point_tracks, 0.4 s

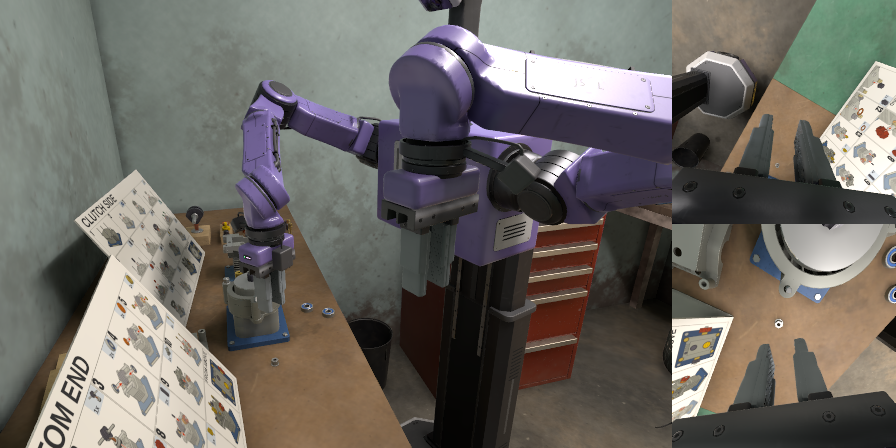R -120 143 780, 2 94 35, 57 -30 77, 24. L 100 59 466, 1 94 34, -82 21 -54, 26. Base. Camera 534, -1 -94 -34
0: (265.6, 240.3, 0.738)
1: (262.3, 305.0, 0.763)
2: (278.4, 294.7, 0.796)
10: (431.9, 170.4, 0.425)
11: (410.1, 281.9, 0.454)
12: (438.9, 270.6, 0.478)
base: (0.000, 0.000, 0.000)

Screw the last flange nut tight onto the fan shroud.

0: (267.6, 261.5, 0.743)
1: (271.9, 326.1, 0.764)
2: (271.6, 313.2, 0.804)
10: (431.9, 170.2, 0.425)
11: (410.1, 281.7, 0.454)
12: (438.9, 270.4, 0.478)
